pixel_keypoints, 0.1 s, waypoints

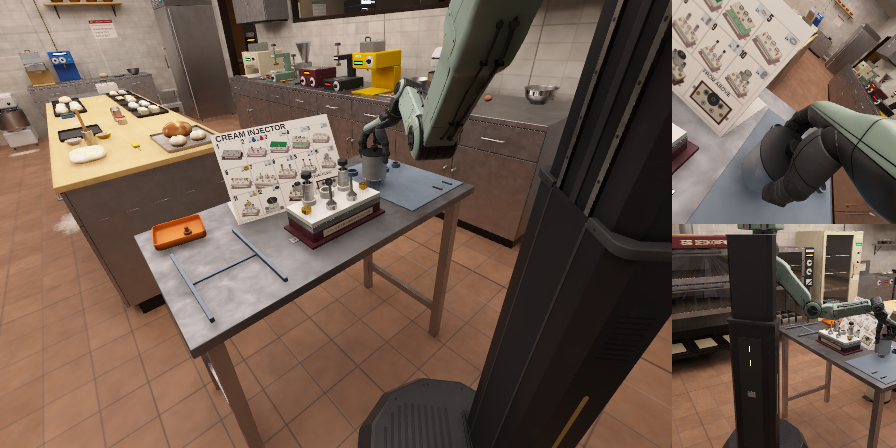R 145 -255 1175, 6 85 53, -64 -37 67, 87, tips 20 4 149, 31 110 150, 8 110 150, -13 48 79. Base. Camera 535, -6 -85 -53

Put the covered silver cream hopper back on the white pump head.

R538348500546401505529393495t501521500i499489500m500489499r500500495 B500500500
